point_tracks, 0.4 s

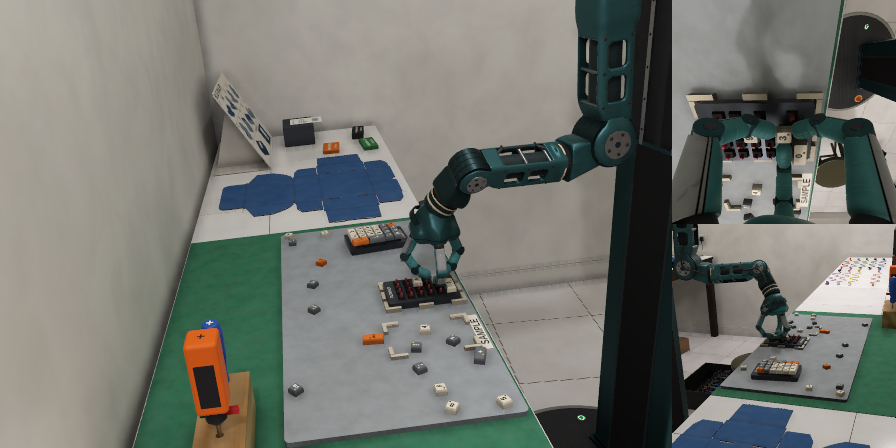R 197 109 1300, 9 91 40, 90 10 -43, 20, tips 0 -19 136, 16 9 137, -15 9 136. Base. Camera 663, -9 -91 -39
0: (433.0, 223.0, 1.252)
1: (425.4, 277.1, 1.309)
2: (444.9, 279.9, 1.291)
3: (0.000, -0.019, 0.136)
4: (0.016, 0.009, 0.137)
5: (-0.015, 0.009, 0.136)
base: (0.000, 0.000, 0.000)

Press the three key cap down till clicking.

0: (432.7, 218.8, 1.248)
1: (424.8, 273.2, 1.305)
2: (445.0, 276.0, 1.287)
4: (0.017, 0.010, 0.137)
5: (-0.016, 0.009, 0.136)
